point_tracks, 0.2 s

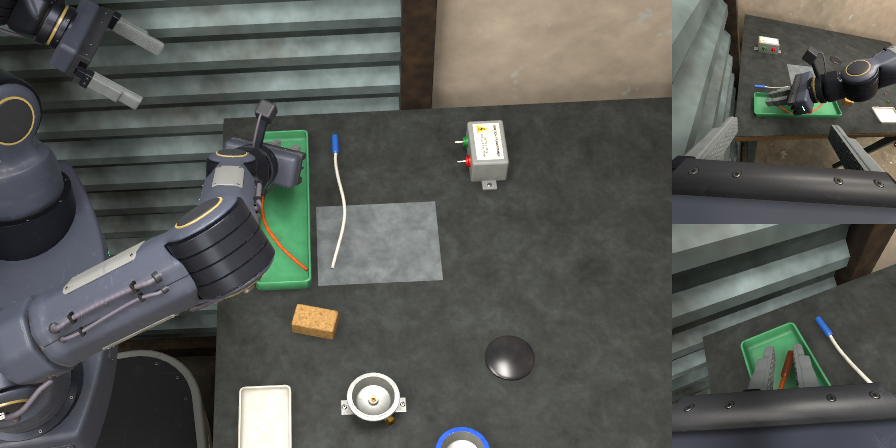R -78 -113 1713, 28 -25 93, 94 24 -22, 21. L -275 -216 1597, 84 45 30, -15 73 -67, 110. Camera 1376, -4 -57 -82
0: (256.8, 164.5, 1.602)
1: (271.3, 146.0, 1.718)
2: (296.4, 152.1, 1.709)
10: (65.4, 29.1, 1.561)
11: (130.0, 101.0, 1.553)
12: (154.2, 43.0, 1.640)

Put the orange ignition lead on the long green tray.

0: (251.6, 149.1, 1.561)
1: (260.6, 129.8, 1.679)
2: (298.8, 138.9, 1.665)
10: (65.2, 29.1, 1.561)
11: (129.8, 100.9, 1.553)
12: (154.0, 42.9, 1.640)
